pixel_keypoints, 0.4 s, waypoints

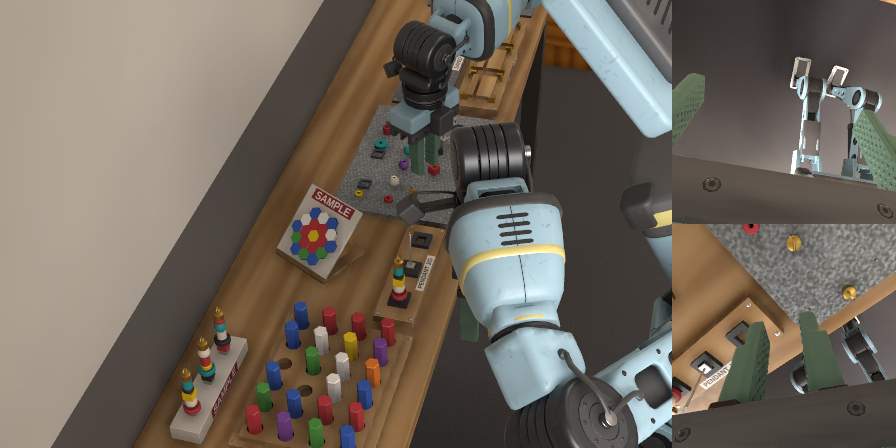R 141 -99 1781, 5 76 65, 70 -49 52, 24. L 171 84 1329, 5 75 66, 30 -64 71, 110. Base. Camera 2040, -5 -75 -66

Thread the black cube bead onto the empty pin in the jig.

R600275576587367577611358568 L646491500 B500500500
